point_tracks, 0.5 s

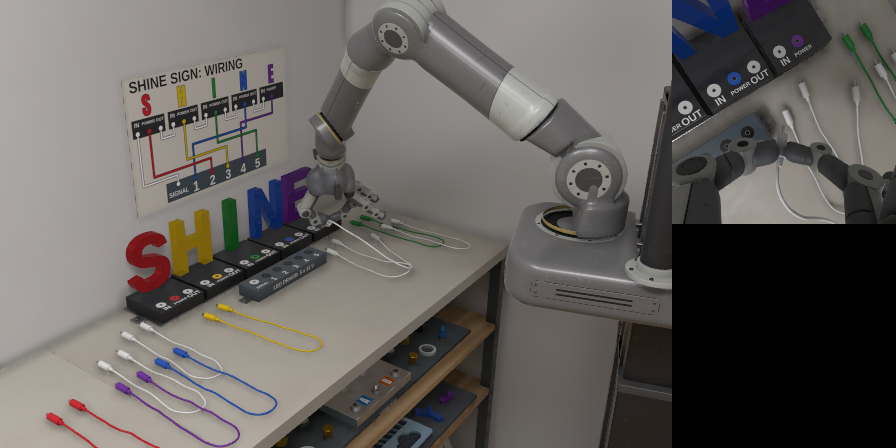R -16 -10 1778, -2 73 69, 95 -19 24, 4, tips 0 -17 160, 30 126 155, 0 10 161, -30 123 158. Base. Camera 804, -1 -92 -40
0: (329.4, 181.1, 1.695)
1: (323.8, 219.9, 1.775)
2: (333.2, 218.0, 1.781)
3: (0.000, -0.017, 0.160)
4: (0.030, 0.126, 0.155)
5: (0.000, 0.010, 0.161)
6: (-0.030, 0.123, 0.158)
base: (0.000, 0.000, 0.000)

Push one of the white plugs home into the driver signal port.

0: (294.6, 175.0, 1.668)
1: (291.5, 226.7, 1.691)
2: (300.2, 226.5, 1.692)
3: (0.000, 0.010, 0.139)
4: (0.030, 0.126, 0.156)
5: (0.000, -0.027, 0.129)
6: (-0.030, 0.126, 0.155)
